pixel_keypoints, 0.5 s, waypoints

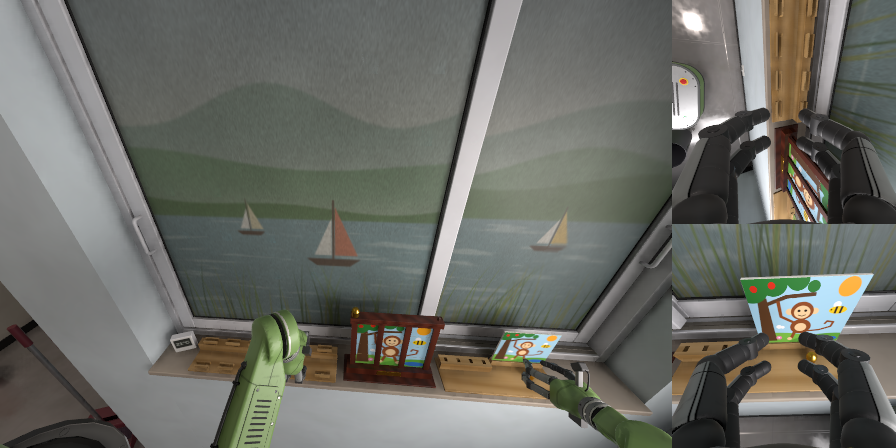R 586 427 654, 7 6 100, 100 4 -7, 32, tips 19 -24 146, 18 24 147, -18 24 147, -18 -24 146. L -101 359 601, 3 62 78, 7 -78 62, 31, tips 19 24 147, 18 -24 147, -18 -24 146, -18 24 147. Base. Camera 1701, 0 -89 -45

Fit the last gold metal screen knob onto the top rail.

R729770577693725565713733547t500499500i500500500m500500500r500499500 L453685500463680504460717496t500500500i500500500m500500500r500500500 B500500500
